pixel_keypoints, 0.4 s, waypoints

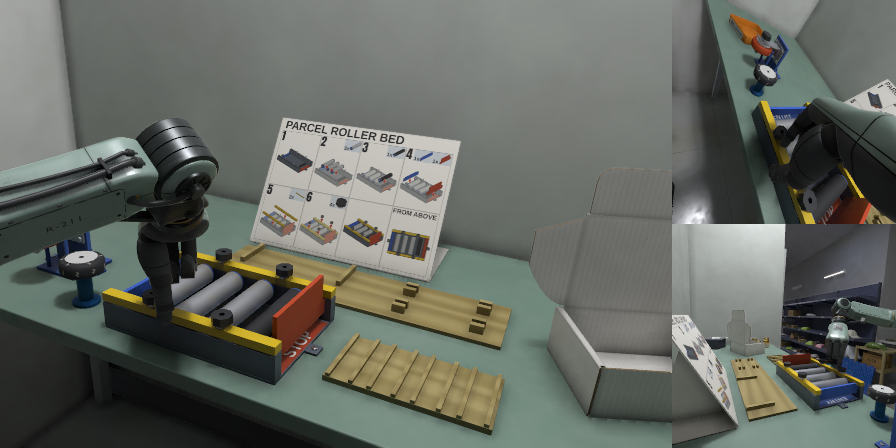R -238 107 743, -5 93 36, -33 -35 88, 20, tips 20 27 149, 20 80 149, 8 53 89, -13 48 80. Camera 1283, 6 -93 -35

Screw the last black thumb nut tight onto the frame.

R301495496307628493306605498i499505501m500500500r500500500
